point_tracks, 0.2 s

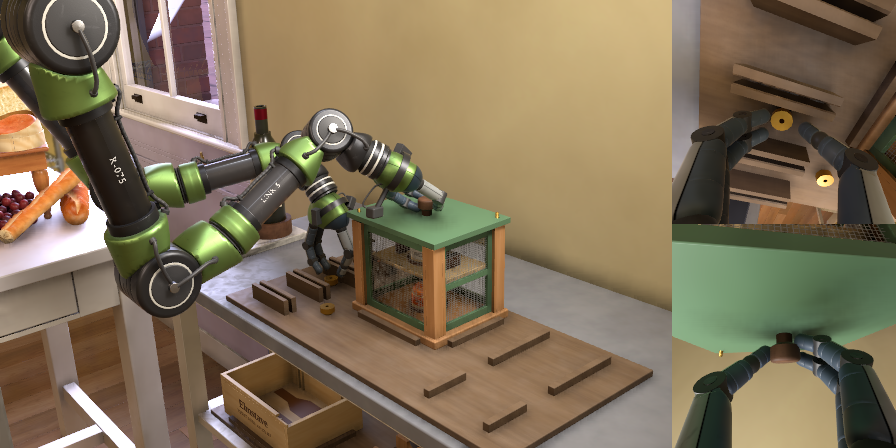R 157 -37 1437, 54 40 74, -74 -19 64, 23, tips 0 -21 144, 12 20 145, -12 20 146. L -9 86 1640, 5 94 34, 76 18 -63, 31, tips 0 24 145, 12 -24 146, -12 -24 147. Base. Camera 688, -6 -94 -34
0: (392.0, 170.5, 1.347)
1: (435.8, 203.9, 1.423)
2: (415.6, 199.5, 1.450)
3: (0.000, -0.021, 0.144)
4: (0.012, 0.020, 0.145)
5: (-0.012, 0.020, 0.146)
10: (327.3, 208.9, 1.599)
11: (340.5, 269.1, 1.624)
12: (320.9, 263.5, 1.656)
13: (0.000, 0.024, 0.145)
14: (0.012, -0.024, 0.146)
15: (-0.012, -0.024, 0.147)
base: (0.000, 0.000, 0.000)

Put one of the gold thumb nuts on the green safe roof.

0: (392.0, 172.8, 1.349)
1: (432.4, 205.2, 1.429)
2: (418.8, 202.3, 1.448)
3: (0.000, -0.018, 0.143)
4: (0.012, 0.018, 0.144)
5: (-0.012, 0.017, 0.145)
10: (327.2, 219.1, 1.606)
11: (337.7, 278.0, 1.636)
12: (323.8, 273.9, 1.658)
13: (0.000, 0.014, 0.145)
14: (0.012, -0.013, 0.146)
15: (-0.012, -0.013, 0.147)
